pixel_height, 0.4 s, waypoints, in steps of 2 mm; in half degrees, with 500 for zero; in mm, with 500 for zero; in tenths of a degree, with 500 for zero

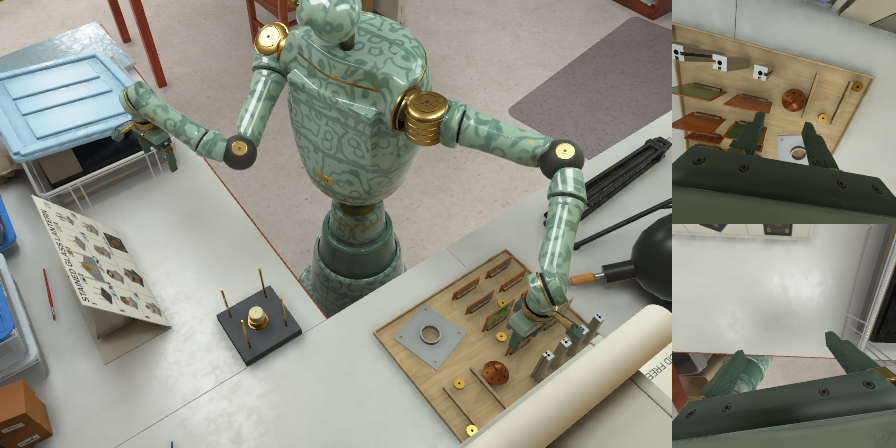R -530 1101 1162, 0 100 0, -77 0 64, 110. L 402 1171 617, 0 100 0, -83 0 -56, 53. Base. Camera 2142, -2 77 64, 100 2 0

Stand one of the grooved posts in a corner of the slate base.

R159157521 L552346478500501499500 B500500500
